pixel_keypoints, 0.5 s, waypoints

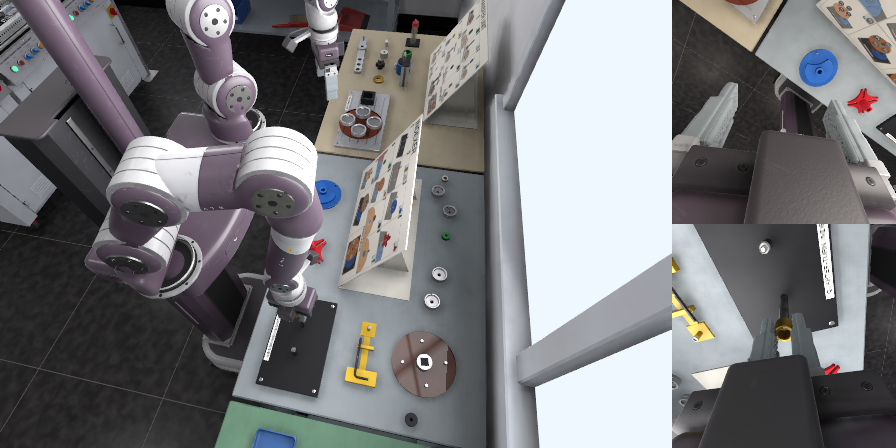R -88 208 864, 4 55 84, -95 -23 20, 19. L -24 -374 979, 4 55 84, 25 80 -54, 94. Base. Camera 1737, -3 -55 -84

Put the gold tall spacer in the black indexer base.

R456607524466638523459635519 L487223500 B500500500
